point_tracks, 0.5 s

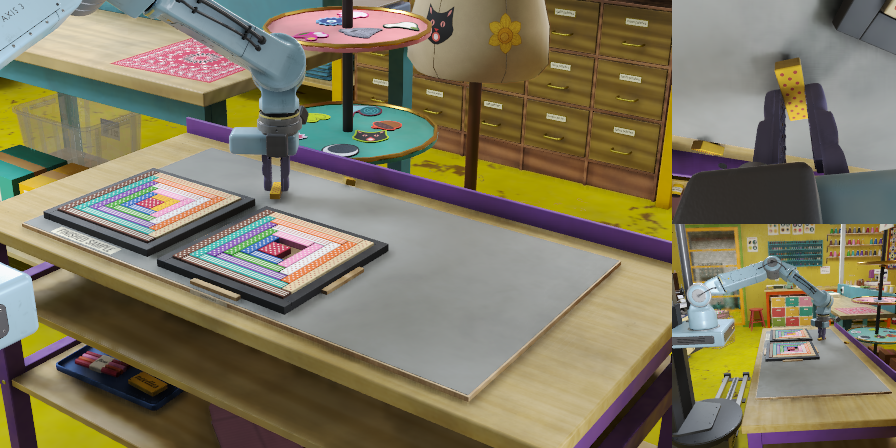R -88 -66 1613, 0 91 41, -100 -3 7, 15. Base. Camera 1352, -1 -91 -41
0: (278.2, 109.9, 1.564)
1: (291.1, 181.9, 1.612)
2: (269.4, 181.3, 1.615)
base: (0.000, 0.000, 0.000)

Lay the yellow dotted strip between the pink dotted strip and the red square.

0: (279.8, 95.8, 1.502)
1: (288.5, 171.4, 1.550)
2: (275.8, 170.6, 1.553)
